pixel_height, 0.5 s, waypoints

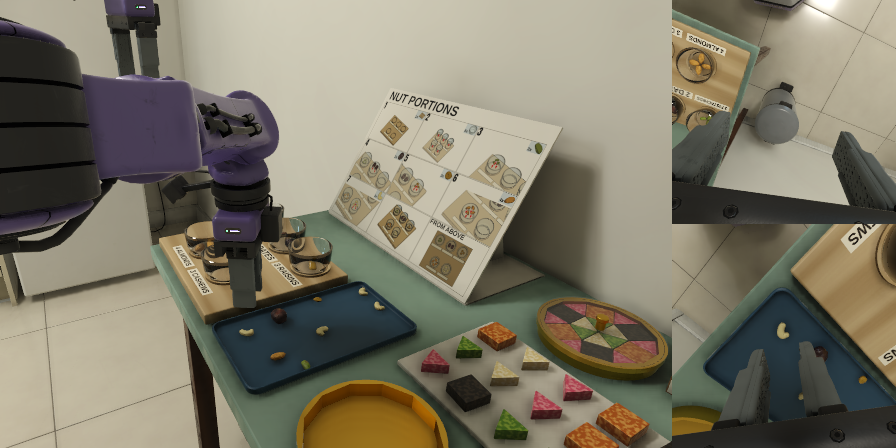R -107 337 539, 1 100 0, 5 -1 100, 29. L -351 110 892, 0 100 0, -68 0 73, 94. Base. Camera 413, 1 41 91, 100 -3 0

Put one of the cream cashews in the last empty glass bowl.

R250326017500501500493 L137072303 B500500500
